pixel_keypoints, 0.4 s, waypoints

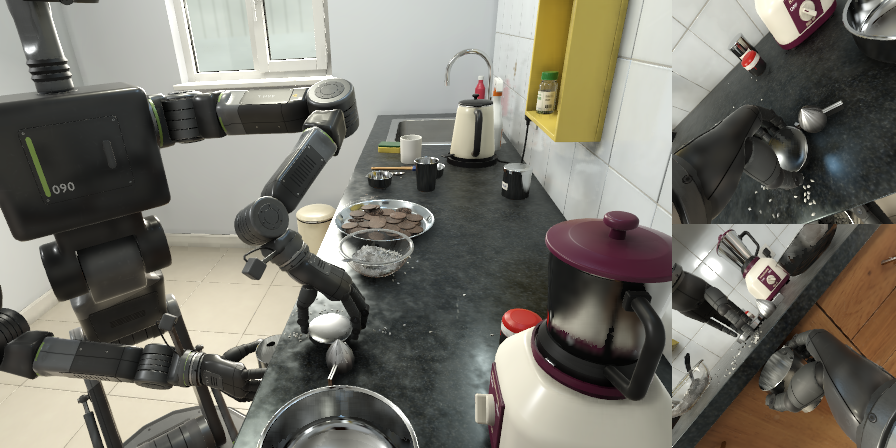R -108 246 807, 84 -20 50, 54 32 -78, 68, tips 15 6 124, 21 88 125, 4 89 125, -12 90 122, -28 89 109. L -9 181 743, 6 90 43, -99 -2 17, 72, tips 15 -2 124, 22 -89 125, 4 -89 125, -13 -82 121, -28 -84 109. Camera 1410, -6 -90 -42

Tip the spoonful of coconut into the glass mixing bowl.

R377738482431685477448719491t501522499i500488500m500494499r500497500l500500500 L481571507464656505507661507t501469498i499518499m500509499r500503499
